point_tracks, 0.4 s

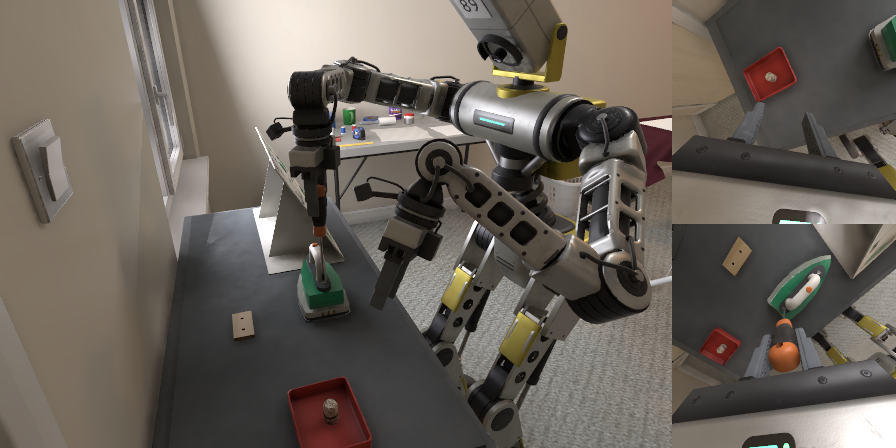R -35 -35 827, 4 90 43, 32 -43 85, 33. L 73 104 658, -33 92 24, 38 -10 92, 54. Base. Camera 574, -4 -90 -43
0: (312.0, 141.6, 0.775)
1: (311.2, 210.1, 0.805)
2: (321.2, 199.1, 0.850)
10: (413.6, 219.2, 0.629)
11: (390.3, 287.3, 0.692)
12: (376.7, 299.7, 0.624)
base: (0.000, 0.000, 0.000)

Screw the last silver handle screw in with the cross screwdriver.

0: (311.8, 141.8, 0.774)
1: (318.9, 206.6, 0.818)
2: (313.6, 203.2, 0.833)
10: (413.6, 219.3, 0.629)
11: (390.3, 287.4, 0.692)
12: (376.7, 299.8, 0.624)
